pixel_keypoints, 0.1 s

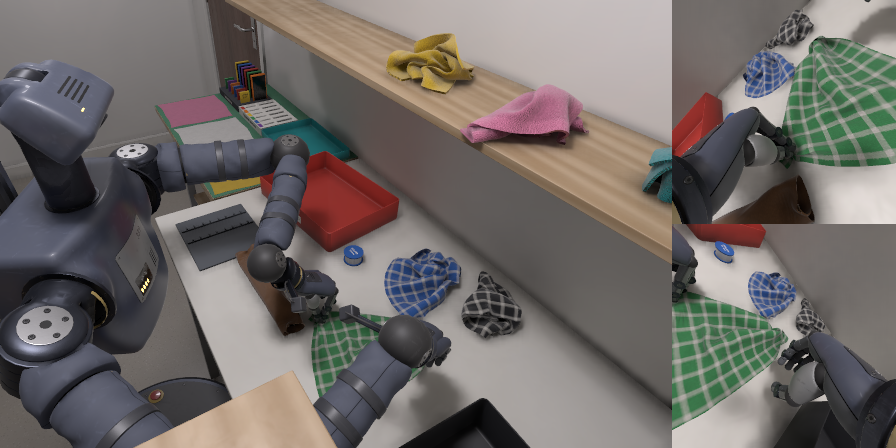R 137 257 798, -1 79 62, 54 -51 67, 28, tips 14 25 124, 21 68 125, 4 67 125, -13 69 121, -27 71 109. L -34 205 972, -1 78 62, -88 29 -38, 0, tips 13 -41 126, 24 -46 124, 6 -51 127, -10 -43 56, -22 -42 51. Base. Camera 1588, 1 -78 -62

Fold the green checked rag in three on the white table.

R580644502565723500578691504t500500500i500500500m500500500r500500500l500500500 L482577502478637501488630504t507459480i493516492m498519488r500500500l501500499
